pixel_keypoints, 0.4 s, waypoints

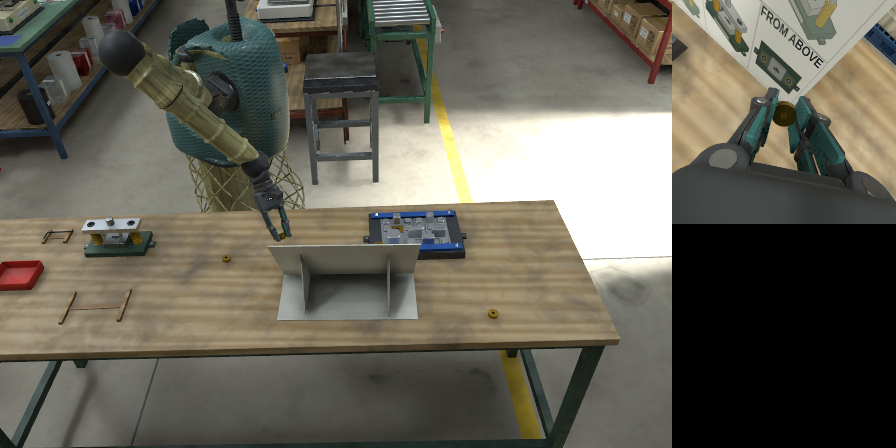R -173 29 1738, 33 93 19, -89 37 -27, 25. Base. Camera 1276, -5 -77 -64

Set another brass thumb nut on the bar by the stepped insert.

R432459501448511499442514502 B500500623
